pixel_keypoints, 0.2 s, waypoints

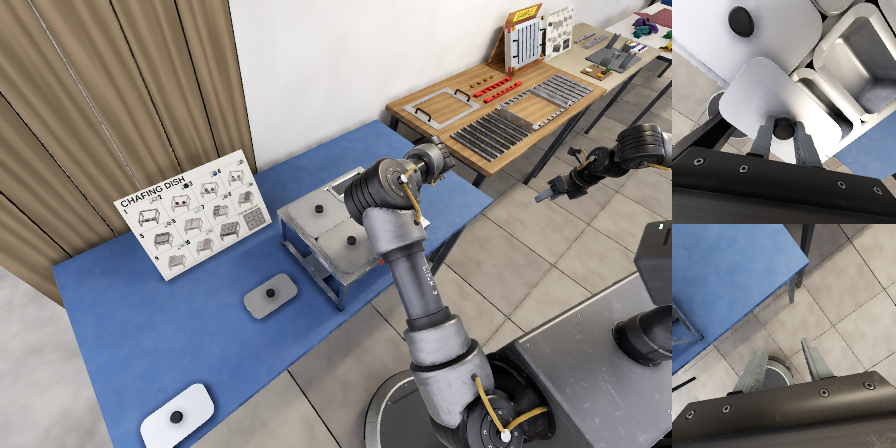R 675 -86 1004, -15 36 92, 96 -16 22, 48. L 177 0 947, -8 61 79, 35 -72 60, 27. Base. Camera 987, 7 -62 -78

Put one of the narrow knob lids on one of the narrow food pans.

R740431500 L569448538560482530558494539 B500500500
